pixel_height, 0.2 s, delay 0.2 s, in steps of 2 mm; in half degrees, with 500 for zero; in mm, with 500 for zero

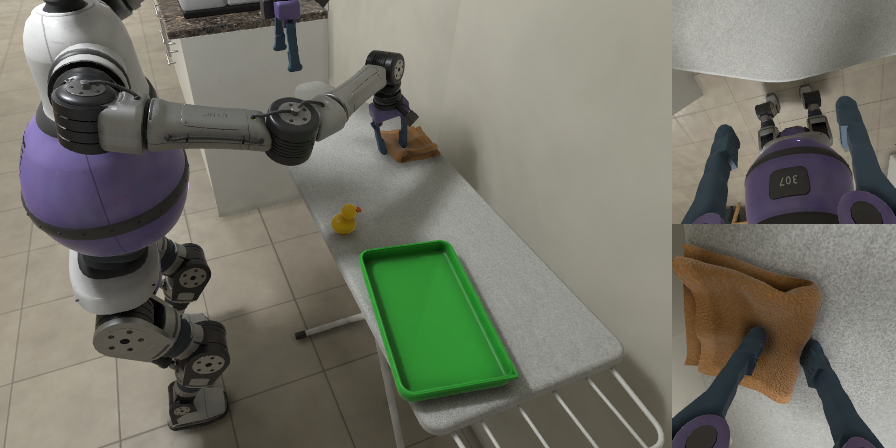R 143 662 1020, 17 98 5, -93 17 -31, 38. L -106 431 1014, 0 100 0, 36 0 -93, 100. Camera 1563, 0 68 74, 100 0 0

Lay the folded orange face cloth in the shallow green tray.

R396143450500500501462 L287054566500500500500
